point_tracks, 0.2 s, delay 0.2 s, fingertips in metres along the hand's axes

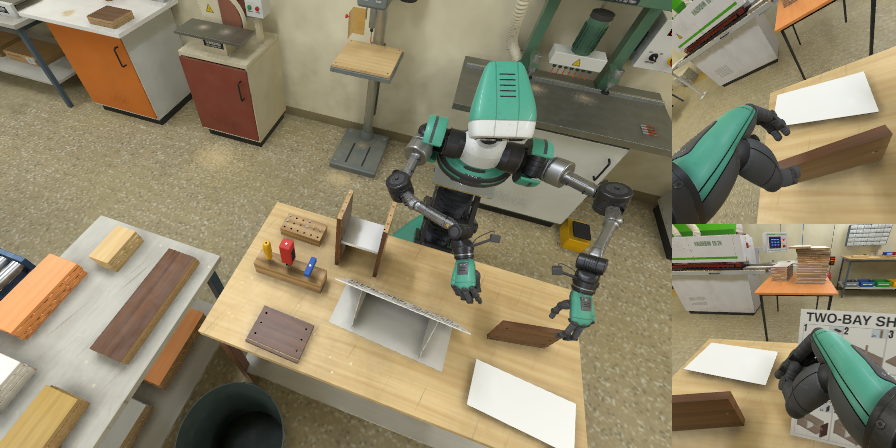R 449 240 1071, 47 81 34, -49 56 -66, 0, tips 21 44 80, 17 47 124, 6 44 74, -10 40 66, -22 39 60. L 693 316 1067, -17 63 76, 2 -77 64, 46, tips 15 -17 124, 23 -78 126, 6 -78 125, -9 -40 66, -22 -39 59. Base. Camera 1209, 3 -60 -80
0: (464.7, 270.1, 1.030)
1: (478.4, 297.0, 1.077)
2: (477.0, 301.5, 1.064)
3 thumb: (0.021, 0.044, 0.080)
4 index: (0.017, 0.047, 0.124)
5 middle: (0.006, 0.044, 0.074)
6 ring: (-0.010, 0.040, 0.066)
7 little: (-0.022, 0.039, 0.060)
10: (583.5, 306.8, 0.976)
11: (551.6, 313.8, 1.088)
12: (560.0, 334.1, 1.046)
13 thumb: (0.015, -0.017, 0.124)
14 index: (0.023, -0.078, 0.126)
15 middle: (0.006, -0.078, 0.125)
16 ring: (-0.009, -0.040, 0.066)
17 little: (-0.022, -0.039, 0.059)
base: (0.000, 0.000, 0.000)

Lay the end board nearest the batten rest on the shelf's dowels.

0: (464.6, 270.0, 1.029)
1: (478.3, 296.9, 1.077)
2: (477.0, 301.5, 1.064)
7 little: (-0.022, 0.038, 0.060)
10: (561.8, 308.5, 0.986)
11: (538.4, 313.7, 1.101)
12: (542.0, 333.7, 1.062)
13 thumb: (0.015, -0.017, 0.125)
14 index: (0.024, -0.078, 0.126)
15 middle: (0.006, -0.077, 0.125)
17 little: (-0.021, -0.039, 0.059)
